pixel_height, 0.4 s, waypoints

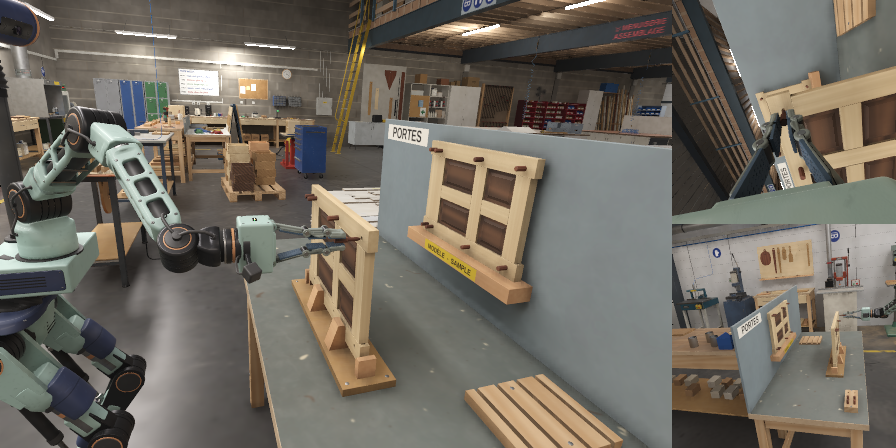R 7 250 699, 95 1 31, -1 100 -1, 12. Base. Camera 564, 1 30 95, 100 -4 0

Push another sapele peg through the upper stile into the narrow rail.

R343238315500500502488 B500500500
